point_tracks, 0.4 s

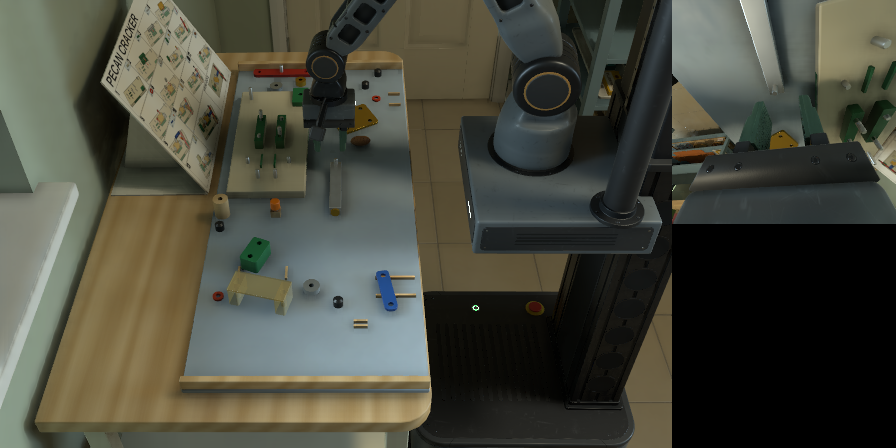R -11 -160 1511, 2 71 70, -100 0 2, 36. Base. Camera 1025, -2 -72 -70
0: (327.6, 87.7, 1.426)
1: (343.8, 139.6, 1.510)
2: (314.5, 139.8, 1.511)
base: (0.000, 0.000, 0.000)

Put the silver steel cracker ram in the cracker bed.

0: (333.2, 97.0, 1.433)
1: (349.3, 148.2, 1.516)
2: (320.1, 148.5, 1.518)
